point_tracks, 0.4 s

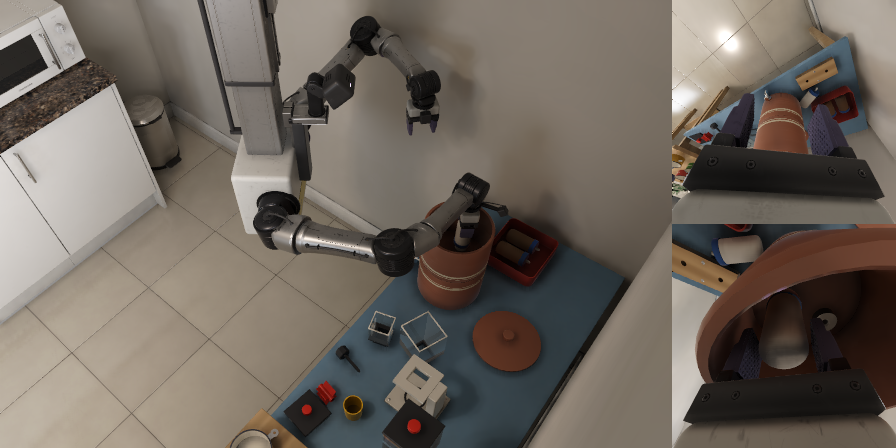R 404 4 1816, 5 62 78, -5 79 -62, 58. L 277 -314 1896, 5 62 78, 99 -13 4, 64. Base. Camera 2432, -5 -62 -78
0: (469.5, 199.4, 1.722)
1: (463.5, 214.6, 1.841)
2: (465.5, 234.4, 1.792)
10: (422.8, 97.5, 1.802)
11: (433.0, 125.0, 1.897)
12: (407.4, 128.2, 1.894)
base: (0.000, 0.000, 0.000)

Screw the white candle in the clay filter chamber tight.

0: (469.5, 199.1, 1.723)
1: (463.0, 217.0, 1.835)
2: (466.0, 231.8, 1.798)
